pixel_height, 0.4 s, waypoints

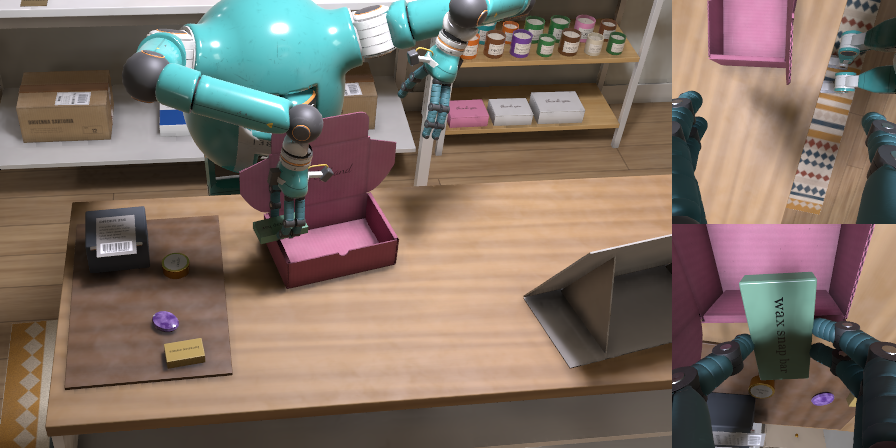R -51 1251 1394, -17 98 -7, 39 0 -92, 45, tips 0 -33 146, 12 29 147, -12 29 146. L 217 1104 1584, -32 94 -13, -34 1 94, 126, tips 0 75 145, 12 -74 147, -12 -74 147. Base. Camera 1373, 3 67 74, 100 -5 0

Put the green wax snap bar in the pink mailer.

R336212110499505500485t500512498i500490498m500491498 L417110268500500500500t500500500i500500500m500500500
